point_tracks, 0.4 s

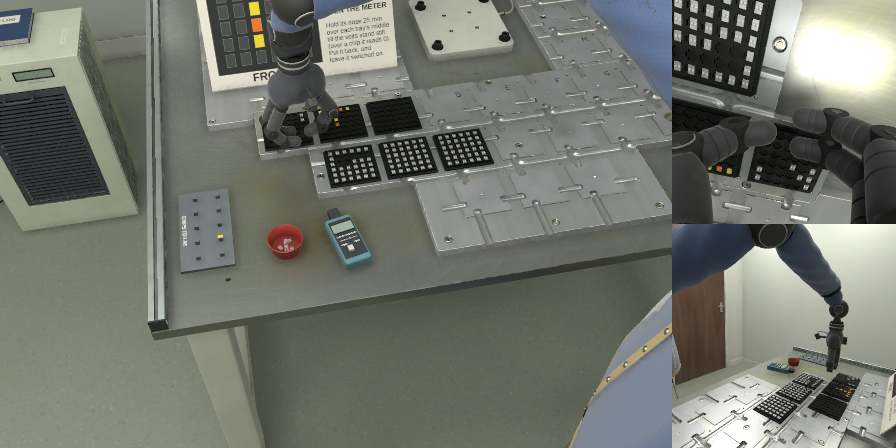R -69 -175 1420, 4 64 77, -93 31 -21, 13, tips 0 -18 159, 15 17 161, -15 17 160. Base. Camera 1046, -3 -63 -77
0: (295.9, 89.0, 1.327)
1: (308.4, 133.5, 1.423)
2: (293.1, 138.1, 1.417)
3: (0.000, -0.018, 0.159)
4: (0.015, 0.017, 0.161)
5: (-0.015, 0.017, 0.160)
base: (0.000, 0.000, 0.000)

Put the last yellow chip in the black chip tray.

0: (260.5, 120.4, 1.275)
1: (273.7, 162.1, 1.375)
2: (261.7, 171.6, 1.360)
3: (0.000, -0.019, 0.159)
